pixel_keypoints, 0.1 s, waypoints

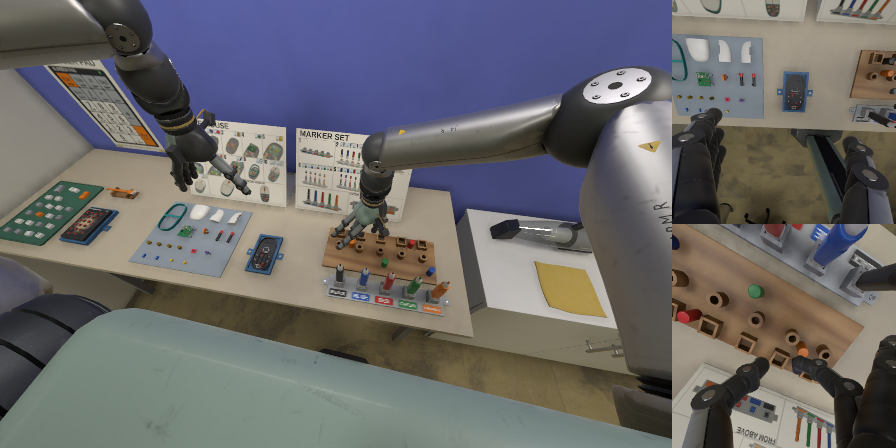R 96 24 698, 1 58 81, -93 31 -21, 25, tips 0 -25 145, 23 101 131, 0 18 146, -23 101 131. L -287 -95 533, 0 58 81, 98 17 -12, 126, tips 0 76 145, 23 -74 147, 0 -74 147, -23 -74 147. Base. Camera 707, 0 -58 -81

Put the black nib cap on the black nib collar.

R528469528531500529517512519t500500500i500502498m500505501r500502499 L353373501408446500352432501 B500500500
